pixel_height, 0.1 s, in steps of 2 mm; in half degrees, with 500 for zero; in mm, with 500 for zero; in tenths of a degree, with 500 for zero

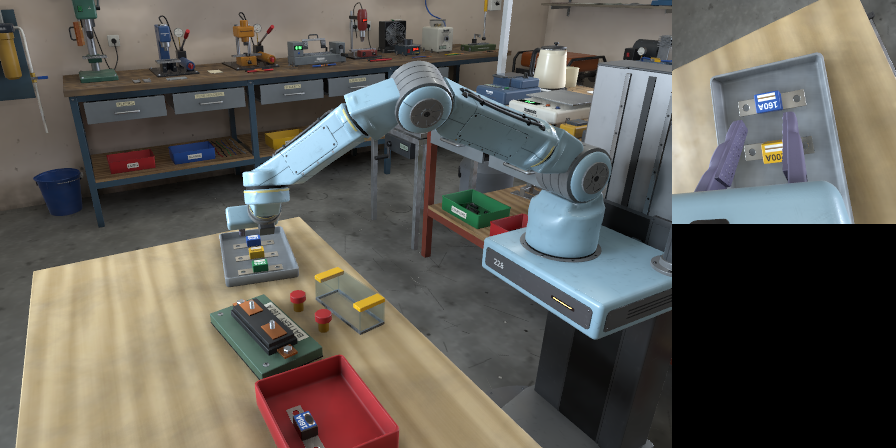R -173 492 1062, -18 75 64, 97 0 26, 40. Base. Camera 1399, -1 42 91, 100 2 0

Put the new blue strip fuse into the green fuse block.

R262228452500500500499 B500500500
